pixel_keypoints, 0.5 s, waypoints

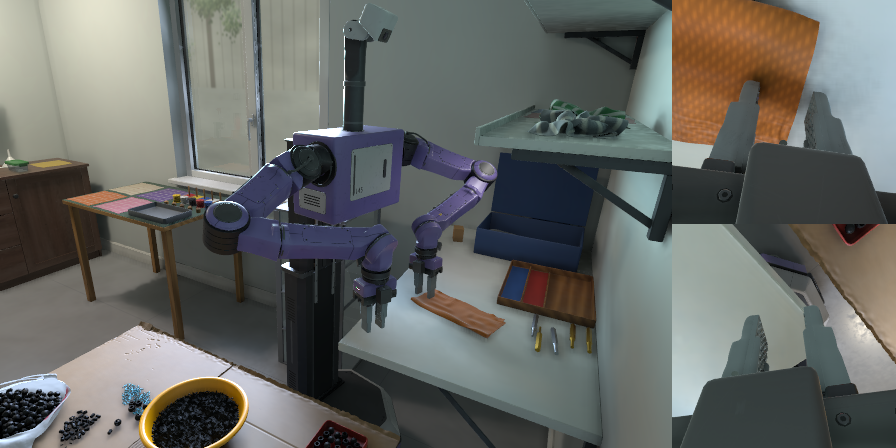R 91 244 1001, -2 95 32, -87 15 -48, 30. L 285 217 1309, 3 96 27, -66 -18 72, 37. Base. Camera 651, 2 -94 -33

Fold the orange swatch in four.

R538581500 L588550502583600495593605504 B500500500
